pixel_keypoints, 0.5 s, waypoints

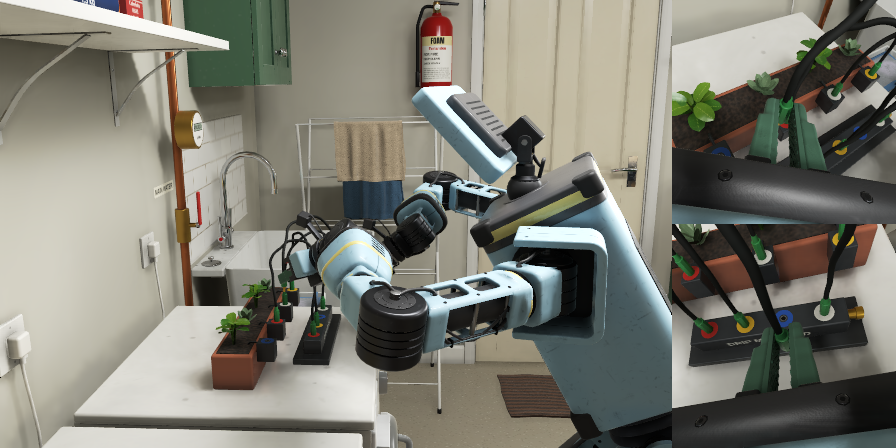R 25 146 1510, -78 60 16, 4 -21 98, 11. L -102 112 1321, -61 37 70, 72 -12 68, 11. Base. Camera 1447, -2 -98 -22

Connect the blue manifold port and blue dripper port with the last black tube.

R550563497510609501511605494 L485607493453628489445632494 B500500500
